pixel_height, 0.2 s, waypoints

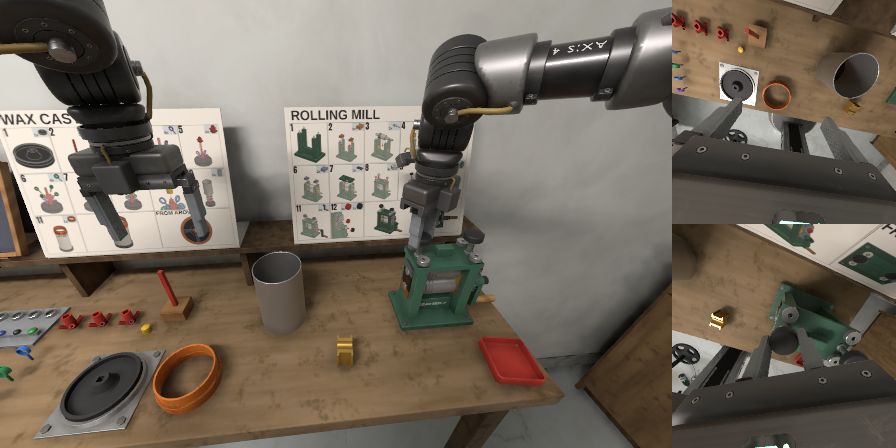R 170 280 413, 0 100 0, 77 0 63, 36. L -268 205 322, 0 100 0, 100 0 10, 110. Base. Camera 497, 0 52 85, 100 0 0

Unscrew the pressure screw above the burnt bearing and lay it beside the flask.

R421236217500486500490 L159228293 B500500500
